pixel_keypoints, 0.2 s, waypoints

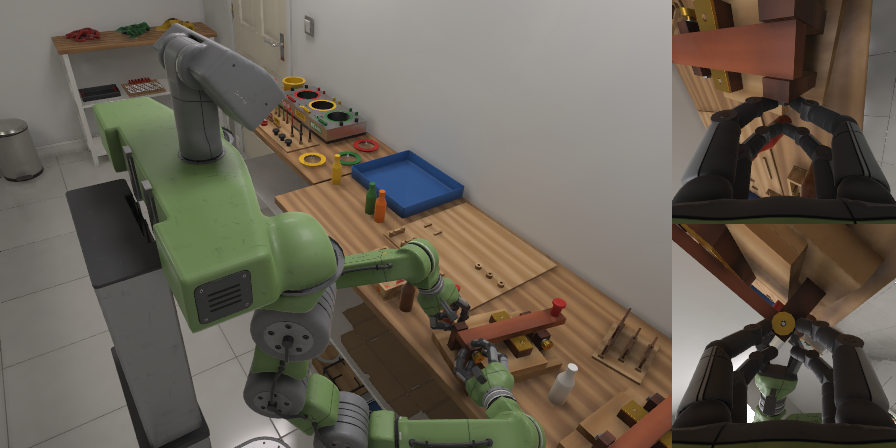R 311 293 1069, -2 -31 95, -74 65 20, 23, tips 18 -19 147, 18 20 147, -18 15 147, -18 -16 146. L 284 232 1168, 45 62 64, -84 54 7, 9, tips 18 12 146, 18 -13 146, -18 -7 146, -18 4 146. Base. Camera 961, 4 -80 -59

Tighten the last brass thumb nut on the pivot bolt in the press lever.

R665734499644686505634694496t500510495i500482493m500484493r500516493 L598601500611643500617636500t500493497i500510496m500510495r500490495 B500500500
